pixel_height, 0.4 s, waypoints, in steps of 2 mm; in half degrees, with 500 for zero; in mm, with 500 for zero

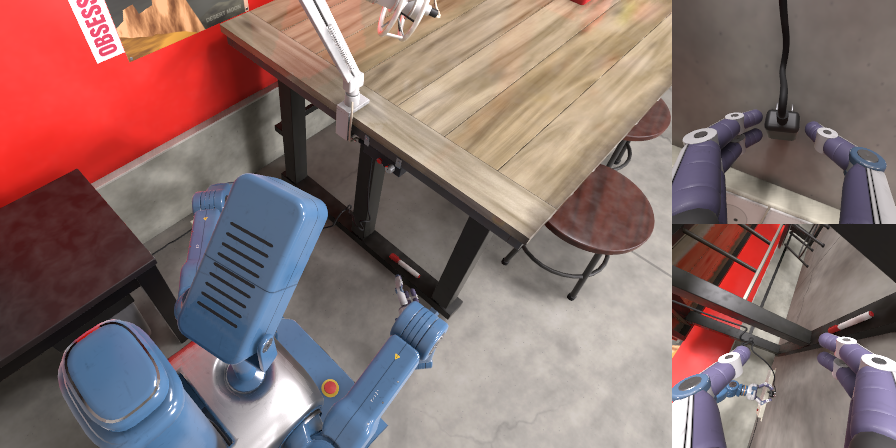R 256 1231 644, -5 14 99, 51 86 -9, 75, tips 0 -47 146, 12 46 147, -12 46 147. L -288 1458 1023, 11 99 2, -43 7 -90, 47, tips 0 32 145, 12 -31 146, -12 -32 146. Camera 1491, 3 81 58, 100 -3 0

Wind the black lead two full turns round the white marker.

R403287129501499497490t500509500i500491500m500491500 L251225021500500500494t500496500i500504500m500507500
